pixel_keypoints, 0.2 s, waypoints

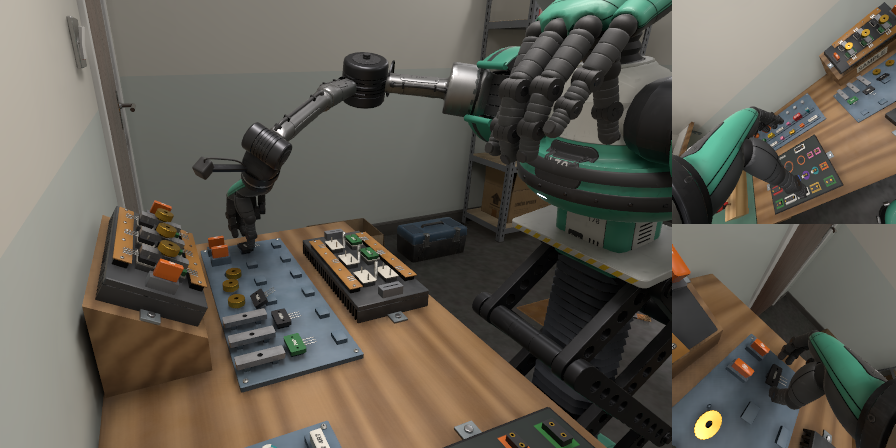R -178 23 854, 0 92 39, -52 -33 79, 45, tips 15 17 125, 24 77 126, 6 77 125, -10 40 66, -22 39 59. L 181 -71 355, 0 93 38, 92 -15 36, 96, tips 15 12 123, 21 -106 124, 4 -106 125, -13 -107 122, -28 -104 102. Base. Camera 387, 0 -93 -38

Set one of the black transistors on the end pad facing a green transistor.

R404440507417537504403518509t500500500i500501500m500501500r500500499l500500500 L753128499 B500501500
